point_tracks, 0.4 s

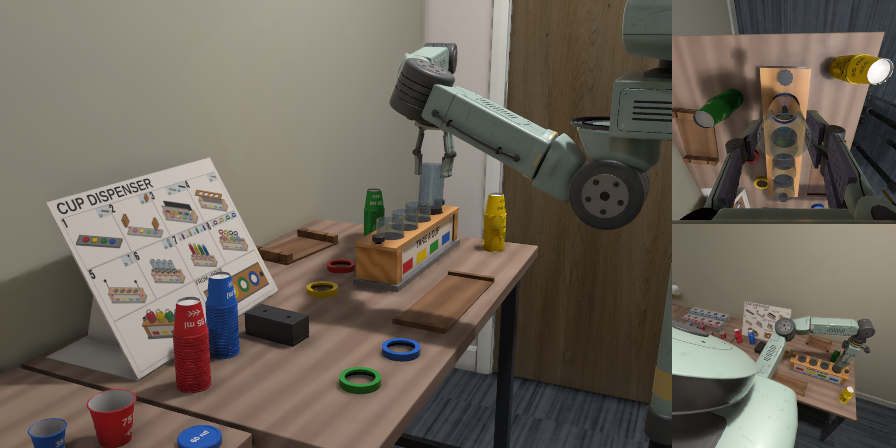R 220 -127 1652, -5 98 18, 88 12 -45, 55. Base. Camera 507, -1 -96 -26
0: (435.0, 114.5, 1.631)
1: (416.0, 166.1, 1.669)
2: (446.9, 169.0, 1.635)
base: (0.000, 0.000, 0.000)

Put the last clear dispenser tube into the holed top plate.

0: (434.3, 115.9, 1.629)
1: (418.1, 167.7, 1.668)
2: (444.9, 170.1, 1.639)
